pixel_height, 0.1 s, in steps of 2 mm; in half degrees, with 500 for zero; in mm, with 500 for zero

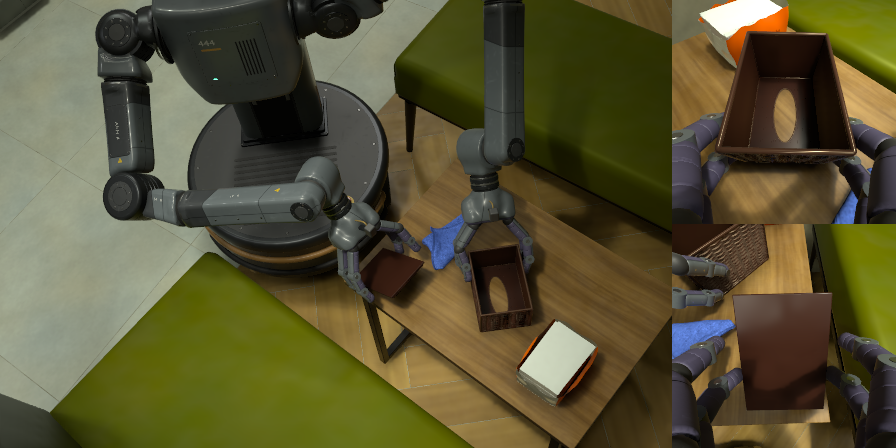R -124 1538 793, 44 81 -40, -68 1 -73, 134, tips 22 -79 176, 22 74 176, -22 61 176, -22 -61 176. L 113 1554 788, 6 71 -70, -100 0 -8, 101, tips 22 61 176, 22 -59 176, -22 -58 176, -22 61 175. Camera 2077, -13 85 51, 99 15 0

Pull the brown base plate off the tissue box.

R385270268t500499500i500500500m500480500r500520500 L494266261500500499485t500479500i500534497m500534497r500464497
